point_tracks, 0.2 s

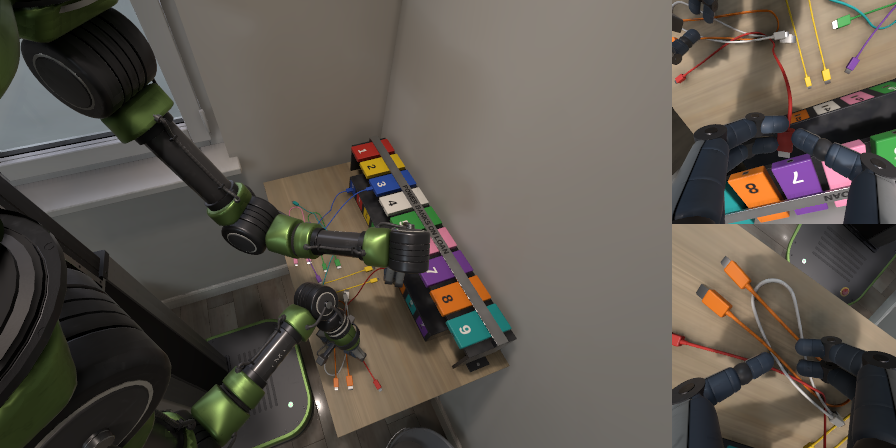R 13 327 853, -1 58 82, -83 -46 32, 20, tips 0 -18 128, 12 19 130, -12 19 130. L 139 120 814, -1 58 82, 11 -81 57, 7, tips 0 16 127, 12 -4 131, -12 -12 130. Base. Camera 910, 1 -58 -82
0: (341.1, 332.6, 0.755)
1: (346.3, 350.6, 0.846)
2: (333.7, 341.8, 0.859)
3: (0.000, -0.018, 0.128)
4: (0.012, 0.019, 0.130)
5: (-0.012, 0.019, 0.130)
10: (398.3, 245.7, 0.716)
11: (390.1, 265.6, 0.822)
12: (390.0, 275.0, 0.806)
13: (0.000, 0.016, 0.127)
14: (0.012, -0.004, 0.131)
15: (-0.012, -0.012, 0.130)
base: (0.000, 0.000, 0.000)

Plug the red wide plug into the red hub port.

0: (340.6, 334.3, 0.767)
1: (345.3, 351.5, 0.859)
2: (333.7, 343.4, 0.871)
3: (0.000, -0.018, 0.129)
4: (0.012, 0.018, 0.130)
5: (-0.012, 0.018, 0.130)
10: (398.3, 245.6, 0.716)
11: (390.1, 266.7, 0.820)
12: (390.0, 273.8, 0.808)
13: (0.000, 0.009, 0.125)
14: (0.012, 0.003, 0.126)
15: (-0.012, -0.005, 0.127)
